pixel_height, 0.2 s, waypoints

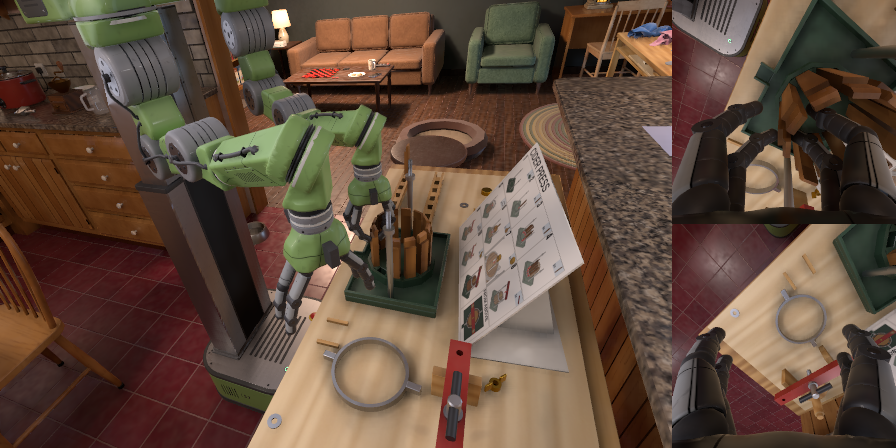R -64 437 414, 0 100 0, 84 0 54, 126, tips 18 -74 147, 18 74 147, -18 74 147, -18 -74 147. L 29 528 699, 1 100 -1, 98 -1 17, 48, tips 18 32 147, 18 -32 147, -18 -14 147, -18 14 147. Base. Camera 668, -6 58 81, 99 11 0

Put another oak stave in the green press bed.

R325296231i500500500m500500500r500500500 L371224158500500500506t500504500i500496500m500499500r500502500 B500500500
